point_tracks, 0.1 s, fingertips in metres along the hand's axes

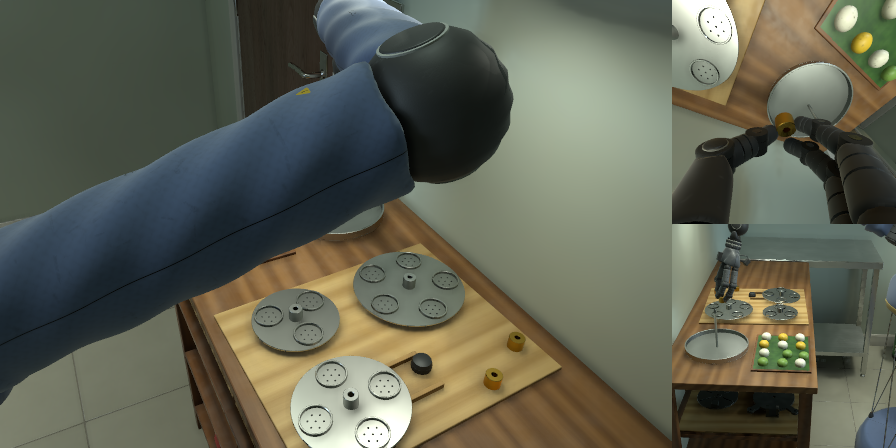R 46 -109 1102, 5 54 84, -83 -44 33, 12, tips 0 -19 176, 15 22 179, -15 10 175. Base. Camera 710, 3 -82 -57
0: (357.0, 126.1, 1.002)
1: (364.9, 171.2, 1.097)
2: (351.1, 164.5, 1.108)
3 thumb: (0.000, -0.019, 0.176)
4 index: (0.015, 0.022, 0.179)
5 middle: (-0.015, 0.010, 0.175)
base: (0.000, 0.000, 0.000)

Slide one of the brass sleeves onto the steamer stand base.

0: (346.4, 107.9, 1.029)
1: (352.7, 152.0, 1.126)
2: (344.2, 148.1, 1.133)
3 thumb: (0.000, -0.012, 0.173)
4 index: (0.015, 0.008, 0.174)
5 middle: (-0.015, 0.011, 0.175)
